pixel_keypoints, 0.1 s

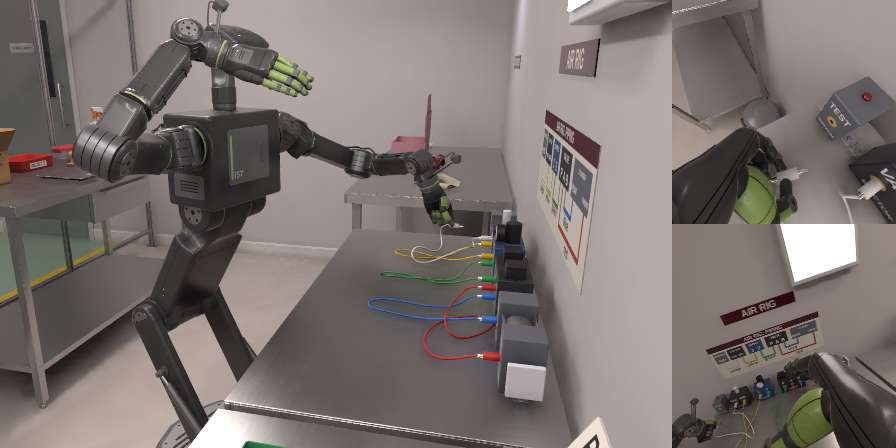R -102 -303 1181, 60 38 71, 74 9 -67, 96, tips 15 -12 123, 21 106 124, 4 106 125, -13 107 122, -28 104 102. L 347 14 1636, 27 91 -33, -36 -22 -91, 2, tips 18 -34 107, 18 -56 108, 7 -45 62, -10 -43 56, -22 -42 50. Base. Camera 520, 0 -96 -28

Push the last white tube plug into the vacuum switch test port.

R412238500 L608454507623506511624507507t501489495i502511494m500501500r500501500l501500500 B500500500
